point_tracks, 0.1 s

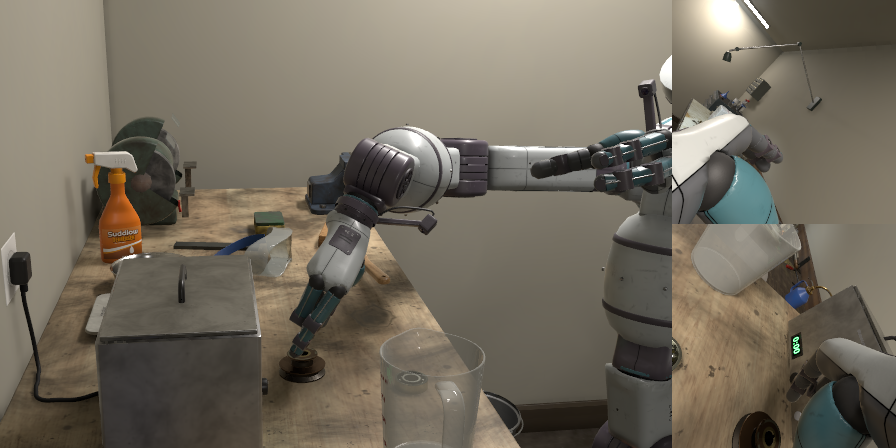R -35 153 1190, -37 85 37, -30 27 -91, 55, tips 21 6 153, 21 109 154, 9 55 93. L 272 -64 946, -96 19 -21, -23 -5 97, 119, tips 21 14 152, 30 -130 154, 6 -130 154. Camera 549, 1 -96 -28
0: (341.9, 260.1, 1.145)
1: (318.8, 319.7, 1.224)
2: (301.6, 340.1, 1.155)
3: (0.021, 0.006, 0.153)
4: (0.021, 0.109, 0.154)
5: (0.009, 0.055, 0.093)
10: (665.1, 149.7, 0.971)
11: (544.5, 168.3, 1.013)
12: (606.4, 166.3, 0.878)
13: (0.021, 0.014, 0.152)
14: (0.030, -0.130, 0.154)
15: (0.006, -0.130, 0.154)

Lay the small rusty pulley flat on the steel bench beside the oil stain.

0: (340.8, 265.0, 1.147)
1: (317.2, 323.8, 1.226)
2: (299.9, 344.6, 1.157)
3: (0.021, 0.007, 0.153)
5: (0.009, 0.054, 0.092)
10: (665.2, 149.7, 0.971)
11: (544.6, 168.1, 1.013)
12: (606.6, 166.1, 0.878)
